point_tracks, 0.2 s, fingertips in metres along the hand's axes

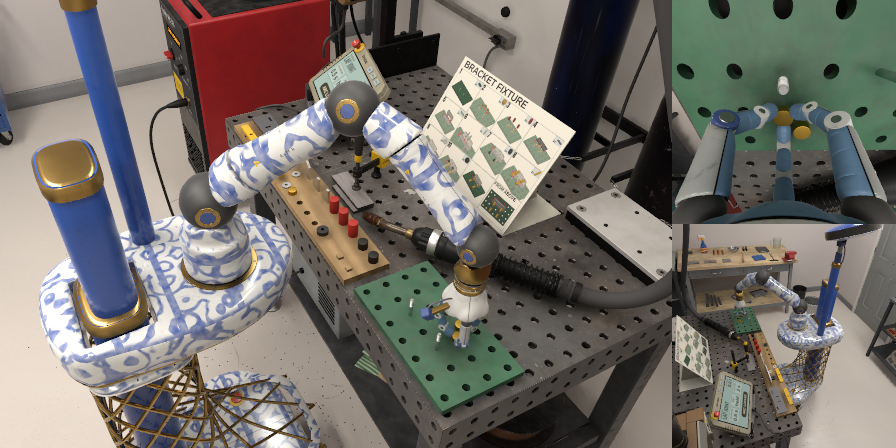R 247 226 1246, -1 74 67, 5 -67 74, 17, tips 0 -17 145, 13 8 145, -15 8 146. Base. Camera 1031, 0 -75 -66
0: (465.6, 294.9, 1.165)
1: (457.5, 341.5, 1.232)
2: (455.7, 326.9, 1.259)
3 thumb: (0.000, -0.017, 0.145)
4 index: (0.013, 0.008, 0.145)
5 middle: (-0.015, 0.008, 0.146)
base: (0.000, 0.000, 0.000)

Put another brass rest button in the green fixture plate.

0: (464.8, 296.4, 1.168)
1: (456.7, 342.2, 1.236)
2: (455.1, 328.8, 1.261)
3 thumb: (0.000, 0.008, 0.131)
4 index: (-0.015, -0.009, 0.123)
5 middle: (0.015, -0.012, 0.122)
